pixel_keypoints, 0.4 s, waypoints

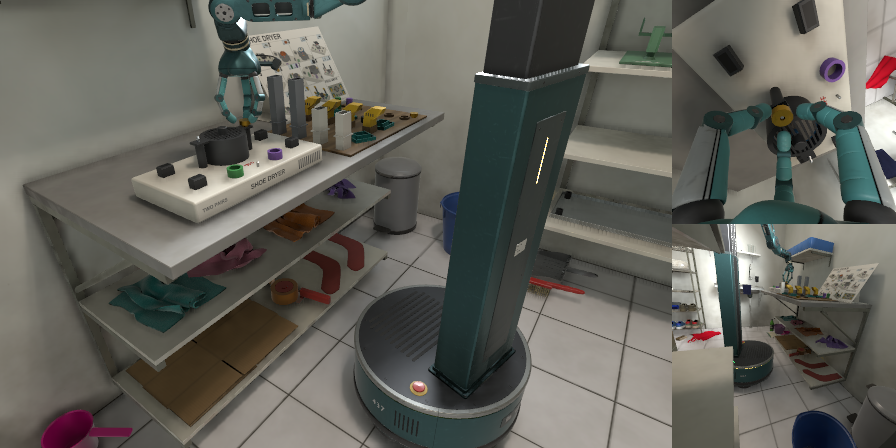R -223 -260 986, 1 95 31, -3 31 -95, 36, tips 0 -26 153, 23 13 152, -23 13 153. Base. Camera 1199, -2 -86 -50

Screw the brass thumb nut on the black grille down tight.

R395262491401340493416339510t500500500i500500500m501500500 B500500500
